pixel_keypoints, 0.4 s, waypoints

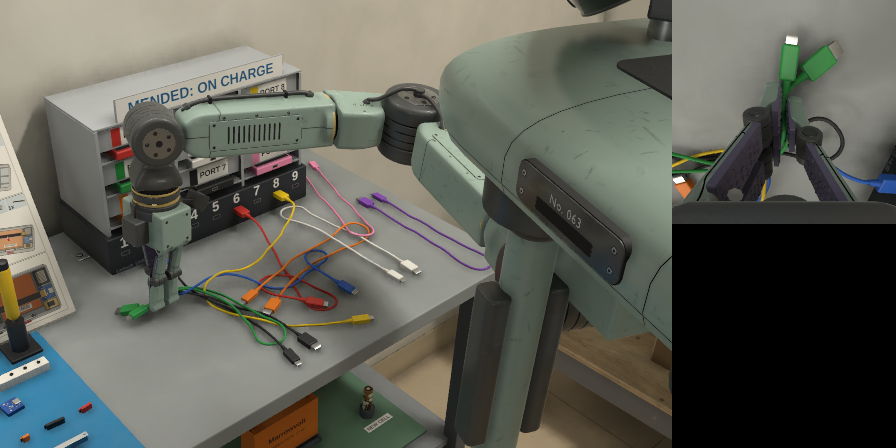R -251 99 1185, -6 88 47, -76 -35 55, 3. Base. Camera 737, 2 -85 -52

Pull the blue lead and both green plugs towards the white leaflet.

R320504501327617502319609500 B500500500
